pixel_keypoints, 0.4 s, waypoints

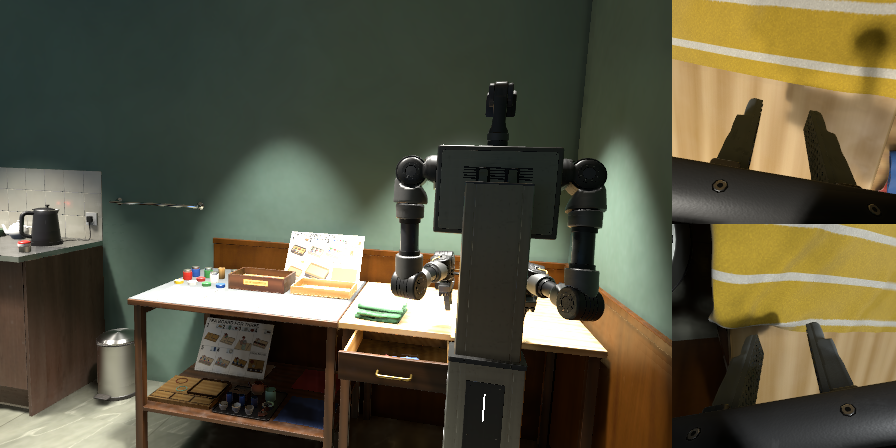R 694 357 1785, -7 86 50, -6 -51 86, 38. L 463 331 1912, 17 91 37, -35 41 -84, 37. Base. Camera 1423, 3 -99 -12

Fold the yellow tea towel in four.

R686593527680639519677626520 L612580515613625506615614513 B500500500
